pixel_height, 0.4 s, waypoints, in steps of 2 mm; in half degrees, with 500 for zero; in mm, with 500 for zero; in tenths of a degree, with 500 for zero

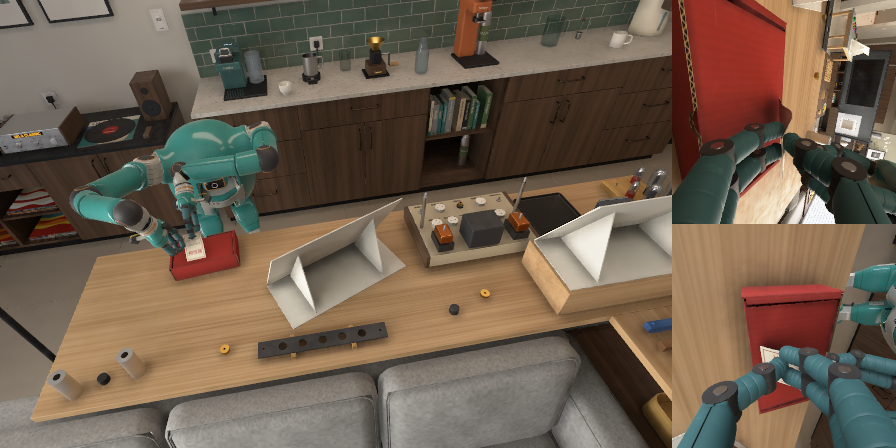R -565 862 848, 16 93 33, -30 -27 92, 0, tips 0 -4 145, 12 4 146, -12 5 146. L -540 869 910, 22 53 -82, 13 -85 -51, 0, tips 0 6 146, 12 -8 146, -12 -7 147. Base. Camera 1854, -5 68 73, 100 7 0

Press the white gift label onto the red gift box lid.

R191248483507498502500t500503499i500498499m500499500 L194238480500500500500t500496498i500504498m500502499 B500500500
